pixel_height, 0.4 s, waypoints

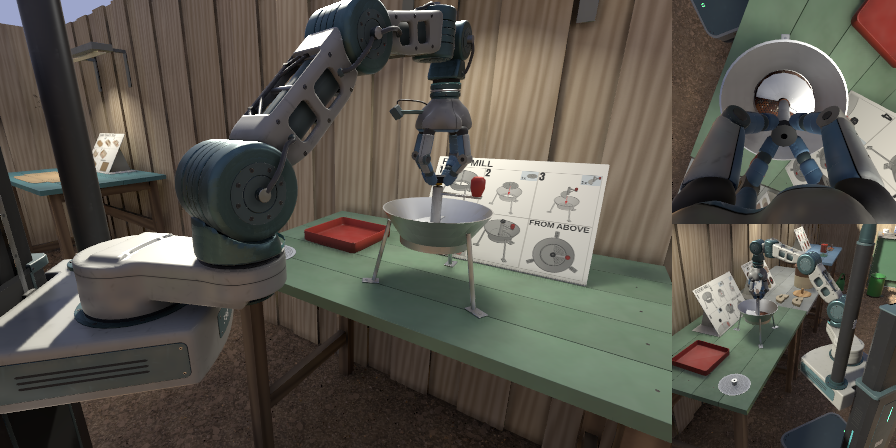R 221 117 740, 0 100 0, 76 0 65, 26, tips 0 -23 156, 23 0 157, 0 22 157, -22 0 157. Base. Camera 373, 0 29 96, 100 1 0

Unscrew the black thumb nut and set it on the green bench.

R437176256500400500485t500520489i466500478m500467478r533500479 B501500500
